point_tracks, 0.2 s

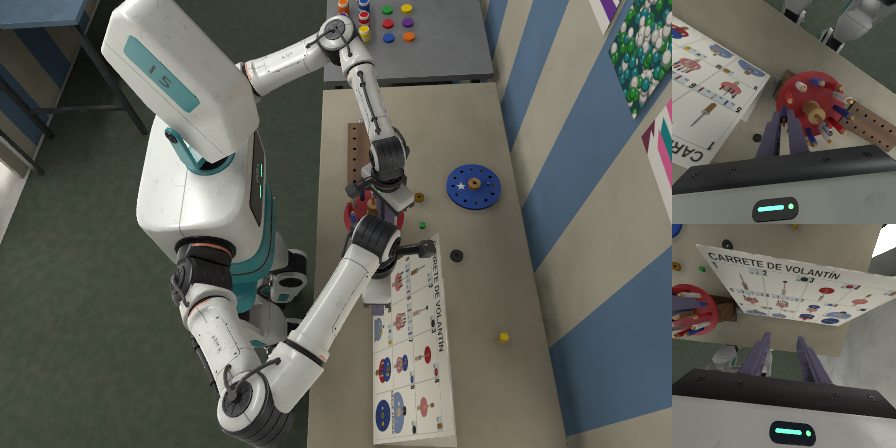R 84 148 957, 9 49 87, -4 87 -49, 48. L 124 -12 1167, 8 49 87, -60 -67 43, 13. Base. Camera 1226, -8 -49 -87
0: (376.0, 272.3, 0.853)
1: (376.6, 280.3, 0.974)
2: (376.7, 312.3, 0.940)
10: (385.9, 191.6, 1.063)
11: (380.9, 213.8, 1.174)
12: (389.6, 222.6, 1.160)
base: (0.000, 0.000, 0.000)

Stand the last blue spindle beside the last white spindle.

10: (385.7, 192.0, 1.065)
11: (381.4, 214.7, 1.176)
12: (388.7, 222.2, 1.164)
